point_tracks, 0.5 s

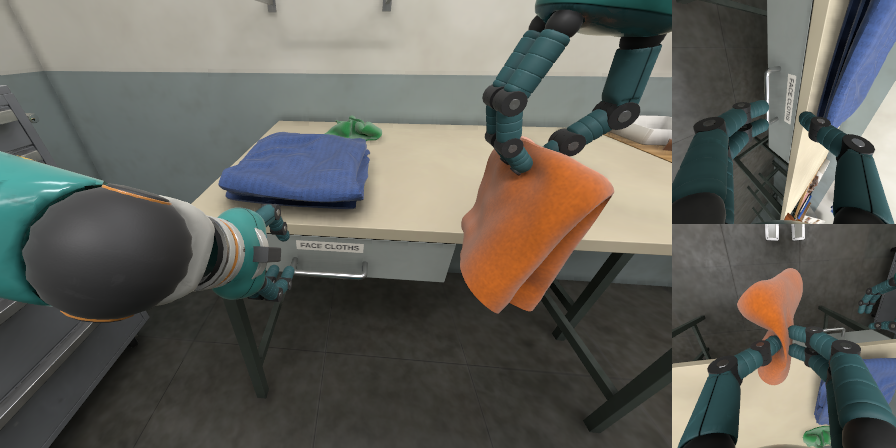R 169 -60 235, -11 82 57, -99 -14 2, 5, tips 0 -10 143, 12 11 145, -12 11 145. L -77 41 382, 19 11 98, 5 -99 10, 33, tips 0 26 145, 12 -25 147, -12 -25 146. Base. Head 6 34. Camera 1060, 0 -83 -56
0: (631.9, -35.3, 0.167)
1: (545.3, 155.0, 0.235)
2: (516.6, 151.1, 0.236)
3: (0.000, -0.010, 0.143)
4: (0.012, 0.011, 0.145)
5: (-0.012, 0.011, 0.145)
10: (232.1, 251.7, 0.265)
11: (280.9, 233.4, 0.384)
12: (278.4, 271.4, 0.379)
13: (0.000, 0.026, 0.145)
14: (0.012, -0.025, 0.147)
15: (-0.012, -0.025, 0.146)
base: (0.000, 0.000, 0.000)
head: (0.100, 0.600)

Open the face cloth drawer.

0: (632.0, -35.6, 0.167)
1: (542.7, 154.6, 0.235)
2: (519.4, 151.4, 0.235)
3: (0.000, 0.013, 0.130)
4: (0.012, -0.008, 0.136)
5: (-0.012, -0.007, 0.136)
10: (280.0, 304.7, 0.318)
11: (305.4, 257.8, 0.433)
12: (304.9, 290.1, 0.439)
13: (0.000, 0.025, 0.145)
15: (-0.012, -0.024, 0.146)
head: (0.098, 0.600)
